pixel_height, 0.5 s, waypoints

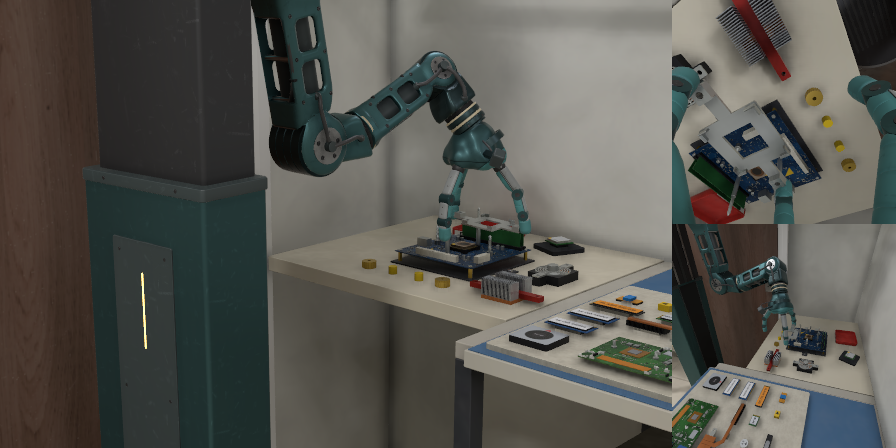R 216 389 1669, 0 100 1, -97 0 25, 139, tips 0 -83 153, 59 34 156, -72 41 152. Base. Camera 496, 0 23 97, 100 1 0

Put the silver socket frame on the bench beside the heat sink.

R490271051500500499485t500509503i500500500m513491503 B500500500
